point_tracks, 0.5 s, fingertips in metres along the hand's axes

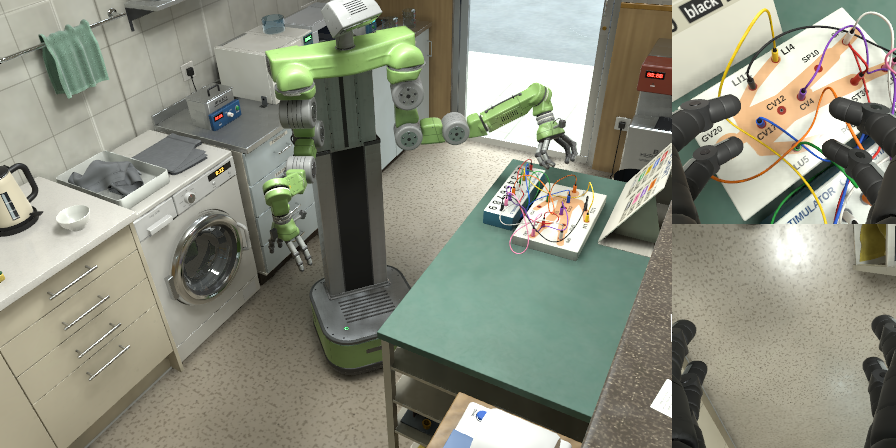R -150 104 1975, 12 79 60, 70 36 -61, 126, tips 18 -74 147, 18 74 147, -18 74 147, -18 -74 147. L 787 -214 2115, 29 96 -6, -93 27 -23, 63, tips 19 40 141, 18 -39 141, -18 -40 142, -18 39 141. Base. Camera 2111, -9 -81 -57
0: (283.1, 225.8, 1.903)
1: (275.0, 246.3, 2.020)
2: (304.2, 263.7, 1.930)
3 thumb: (0.018, -0.074, 0.147)
4 index: (0.018, 0.074, 0.147)
5 middle: (-0.018, 0.074, 0.147)
6 ring: (-0.018, -0.074, 0.147)
10: (548.3, 129.9, 2.123)
11: (548.9, 165.0, 2.105)
12: (568.9, 159.3, 2.125)
13 thumb: (0.019, 0.040, 0.141)
14 index: (0.018, -0.039, 0.141)
15 middle: (-0.018, -0.040, 0.142)
16 ring: (-0.018, 0.039, 0.141)
base: (0.000, 0.000, 0.000)

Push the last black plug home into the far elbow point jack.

0: (283.2, 225.5, 1.904)
1: (275.1, 246.1, 2.020)
2: (304.3, 263.4, 1.930)
10: (545.3, 112.7, 2.188)
11: (538.3, 144.0, 2.143)
12: (570.4, 139.8, 2.153)
13 thumb: (0.019, 0.058, 0.147)
14 index: (0.018, -0.058, 0.147)
15 middle: (-0.018, -0.058, 0.147)
16 ring: (-0.018, 0.058, 0.147)
